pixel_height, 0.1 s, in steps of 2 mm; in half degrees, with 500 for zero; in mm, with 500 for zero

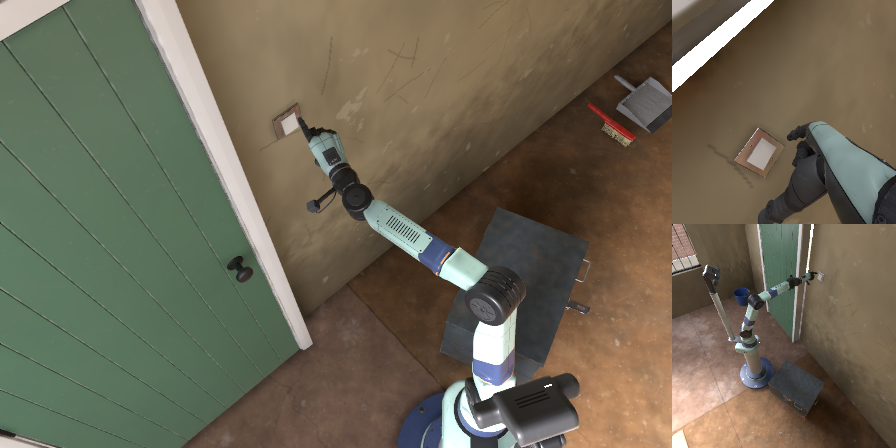R -178 1292 925, -40 55 73, -27 -83 48, 74, tips 15 -14 122, 16 107 123, 6 43 74, -10 41 65, -22 39 59. Camera 2598, -7 88 46, 100 8 0

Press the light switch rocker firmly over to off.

R322155647487495492499t500500501i500500501m500500500r500500500l500500500
